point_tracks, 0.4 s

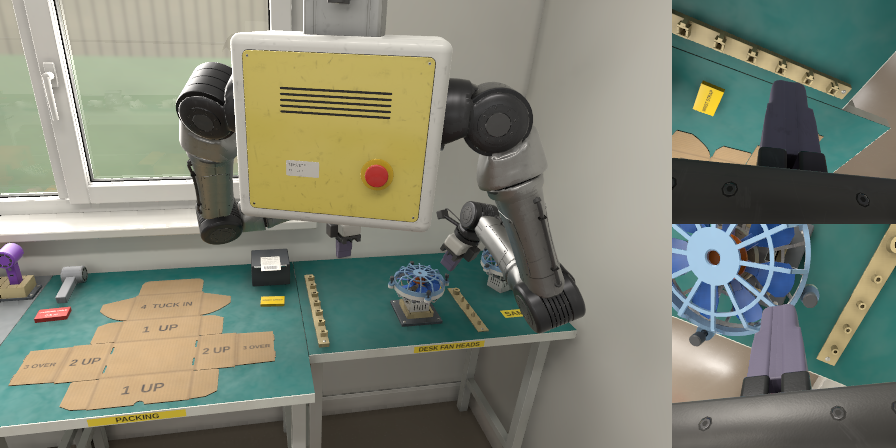R 310 108 1249, -29 73 62, 75 -23 63, 0. L 21 77 1250, -3 91 42, 40 39 -83, 0. Base. Camera 1540, 3 -91 -41
0: (468.4, 231.0, 1.175)
1: (445.6, 263.4, 1.243)
2: (449.8, 261.3, 1.255)
10: (344.5, 210.9, 1.200)
11: (344.1, 252.6, 1.241)
12: (341.1, 249.4, 1.258)
base: (0.000, 0.000, 0.000)

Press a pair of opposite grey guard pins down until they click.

0: (462.0, 225.1, 1.210)
1: (451.3, 264.3, 1.258)
2: (451.0, 260.4, 1.276)
10: (378.6, 224.0, 1.203)
11: (376.5, 265.4, 1.243)
12: (374.4, 261.8, 1.262)
